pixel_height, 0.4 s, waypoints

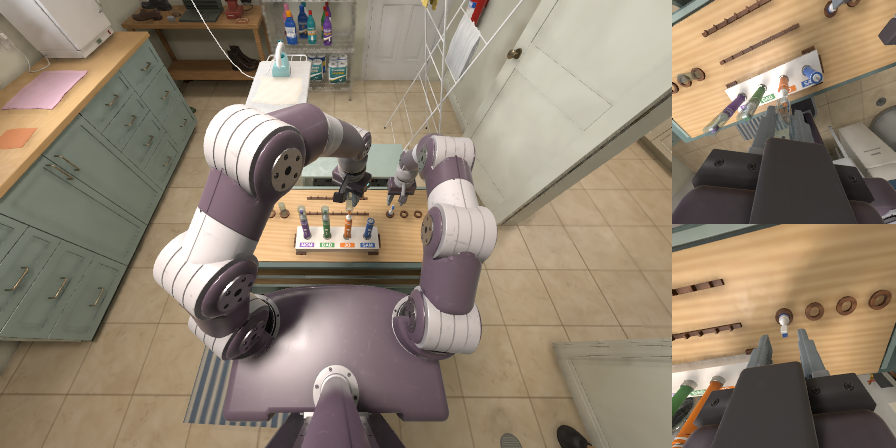R 239 744 529, -1 100 0, 100 1 -1, 39. L 44 556 405, 3 100 5, 84 0 -54, 25. Base. Head 0 60. Camera 858, 0 87 50, 100 0 0

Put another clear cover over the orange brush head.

R394200114500500500500 L349203272500500500495 B500500500
